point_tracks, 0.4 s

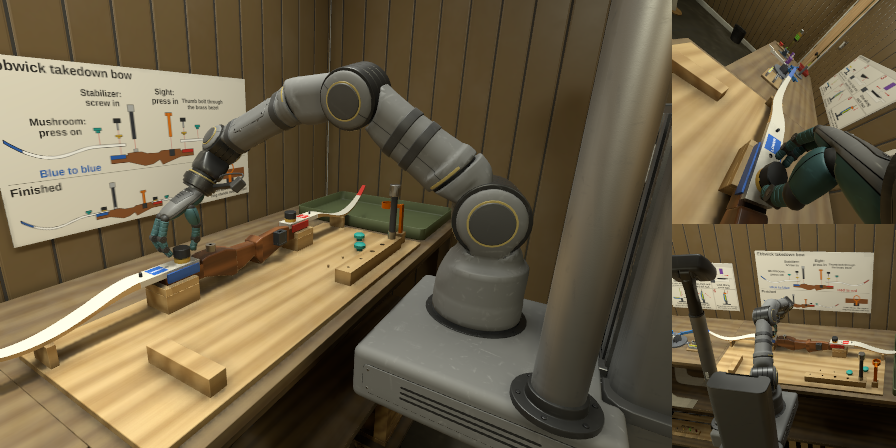R -300 46 737, -3 95 30, -76 18 -62, 34, tips 13 15 105, 20 62 105, 5 62 105. Base. Camera 388, 3 -96 -29
0: (172.9, 185.4, 0.701)
1: (193.0, 243.7, 0.754)
2: (164.4, 249.7, 0.720)
3: (0.013, 0.015, 0.105)
4: (0.020, 0.062, 0.105)
5: (0.005, 0.062, 0.105)
base: (0.000, 0.000, 0.000)

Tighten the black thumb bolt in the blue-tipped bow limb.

0: (174.9, 185.8, 0.705)
1: (189.6, 243.3, 0.761)
2: (171.7, 250.9, 0.720)
3: (0.013, 0.016, 0.105)
4: (0.020, 0.055, 0.105)
5: (0.005, 0.056, 0.105)
